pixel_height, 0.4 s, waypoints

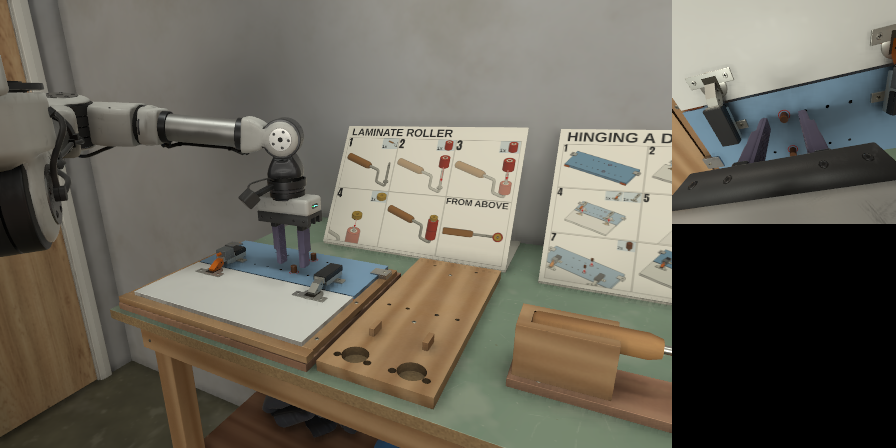R -93 302 762, 1 100 -1, -87 1 50, 40. Base. Camera 344, -1 30 95, 100 4 0

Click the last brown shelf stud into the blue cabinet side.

R273229107500500500500 B500500500
